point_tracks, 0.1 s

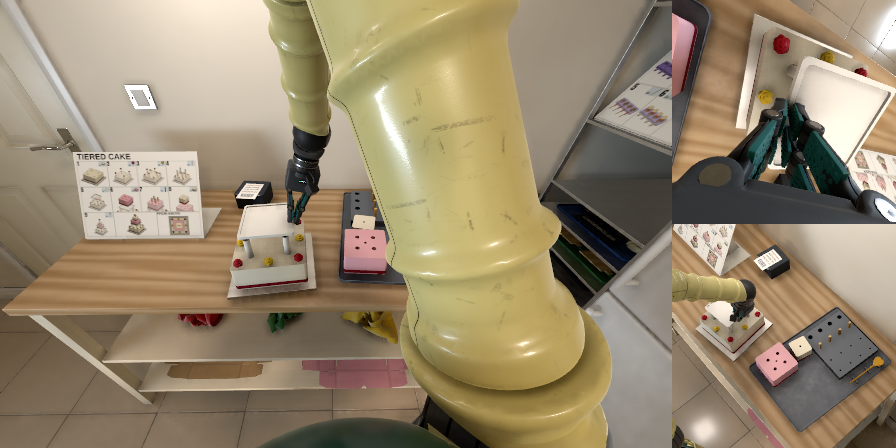R -118 -30 722, -27 77 57, -95 -14 -27, 6. Base. Head -37 38. Camera 616, 0 -78 -62
0: (301.5, 174.4, 0.653)
1: (297.6, 212.9, 0.725)
2: (288.3, 211.5, 0.718)
base: (0.000, 0.000, 0.000)
head: (-0.651, 0.668)

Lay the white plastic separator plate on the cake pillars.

0: (302.1, 177.0, 0.658)
1: (297.0, 214.9, 0.729)
2: (289.9, 213.8, 0.723)
head: (-0.649, 0.668)
